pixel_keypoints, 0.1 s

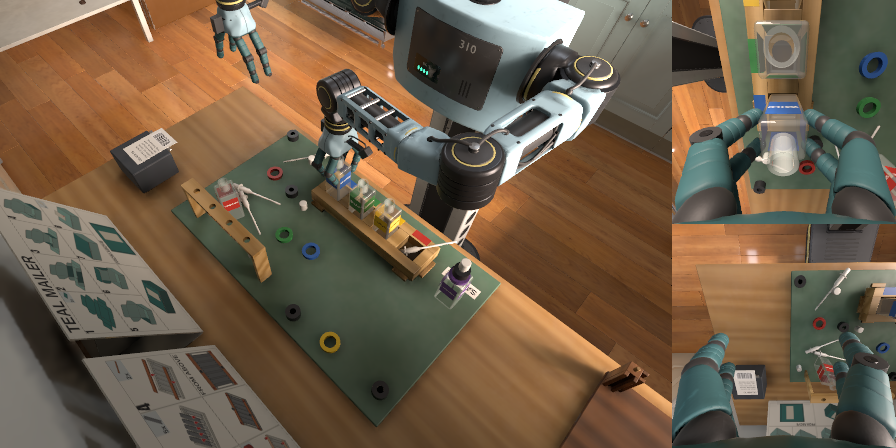R -214 -376 963, 0 56 83, 70 59 -40, 112, tips 19 -66 131, 19 66 131, -19 66 131, -19 -66 131. L 5 -127 976, 0 57 82, -72 57 -40, 40, tips 19 27 130, 19 -29 131, -19 -29 131, -19 28 130. Base. Camera 1659, 1 -56 -83

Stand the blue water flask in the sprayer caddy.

R397180500390239500425275500 L502369516495433518508418511t500487496i500522493m500522493r500479494 B500500500
